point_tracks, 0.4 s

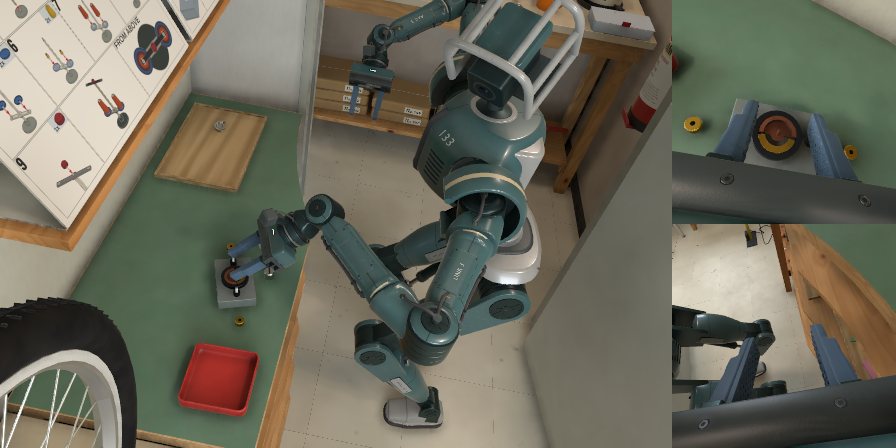R 71 -288 1567, -22 96 -16, -98 -22 4, 50. L -197 77 1200, -85 47 26, -19 -72 66, 48. Base. Camera 1009, 11 -69 -72
0: (372.5, 68.7, 1.586)
1: (375.8, 114.4, 1.565)
2: (349.4, 108.7, 1.568)
10: (285.4, 233.9, 1.168)
11: (234.0, 249.0, 1.222)
12: (236.9, 275.3, 1.177)
base: (0.000, 0.000, 0.000)

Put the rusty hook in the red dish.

0: (372.3, 68.7, 1.586)
1: (375.8, 114.5, 1.565)
2: (349.3, 108.8, 1.568)
10: (284.0, 239.9, 1.182)
11: (233.8, 260.5, 1.225)
12: (235.4, 274.6, 1.201)
